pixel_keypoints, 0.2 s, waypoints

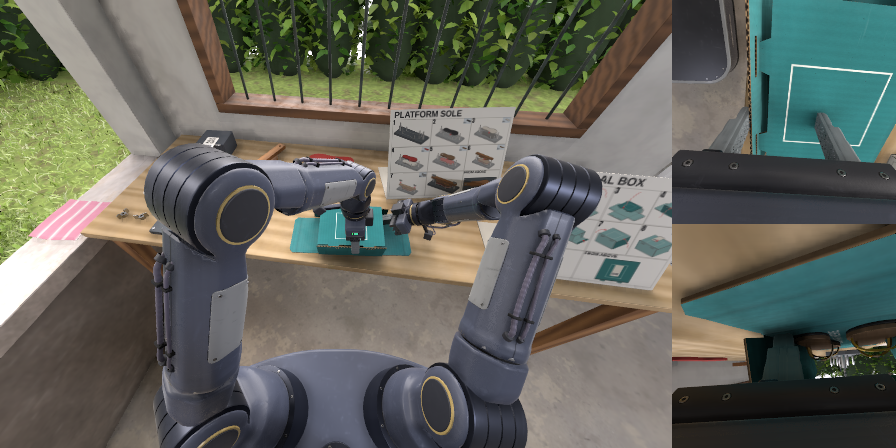R 138 -10 804, -74 14 66, -39 72 -58, 0. L 55 39 682, 7 58 81, 4 -81 58, 70. Base. Head 0 51. Camera 633, 0 -63 -77

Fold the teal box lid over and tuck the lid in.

R572489508541493512538502505 L518476510518498504518534511 B500500500 E499500
